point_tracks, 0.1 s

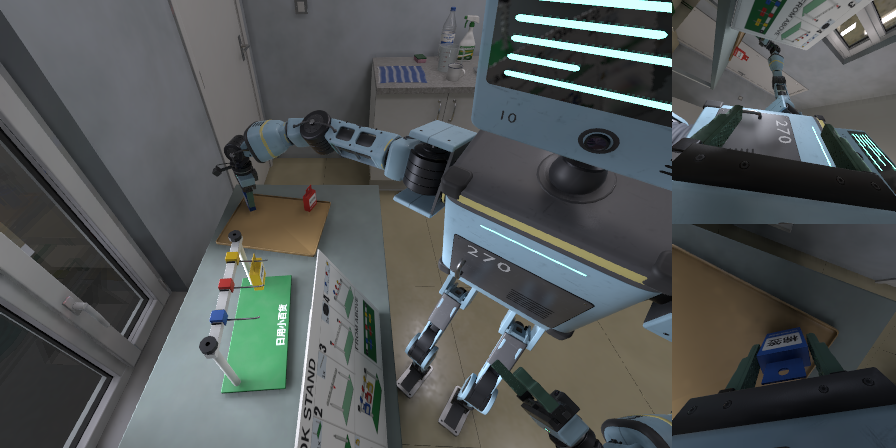R -327 -96 1138, -3 73 68, -48 -61 63, 62. L 343 291 599, -63 -70 33, -15 -31 -94, 110. Base. Camera 773, -3 -71 -71
0: (242.0, 170.4, 1.056)
1: (251.1, 203.7, 1.113)
2: (244.7, 191.6, 1.164)
10: (561.9, 426.6, 0.559)
11: (522.8, 375.6, 0.538)
12: (497.2, 365.7, 0.660)
base: (0.000, 0.000, 0.000)

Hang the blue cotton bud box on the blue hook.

0: (242.0, 170.4, 1.056)
1: (251.0, 203.5, 1.113)
2: (244.8, 191.8, 1.163)
